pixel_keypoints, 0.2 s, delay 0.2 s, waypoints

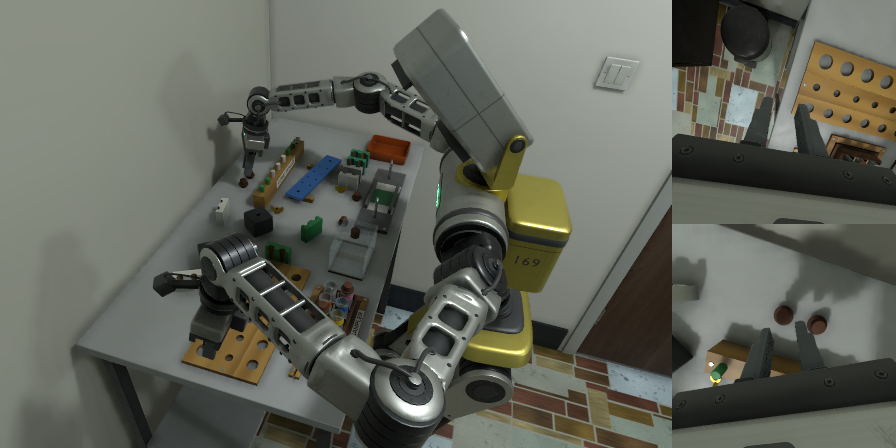R -255 -161 1370, -26 77 58, -23 -63 74, 27. L -200 195 783, -26 71 66, 22 -62 75, 27. Base. Camera 833, 6 -77 -64

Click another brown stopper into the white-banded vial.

R413374511407435511406421510 L386609501 B500500500
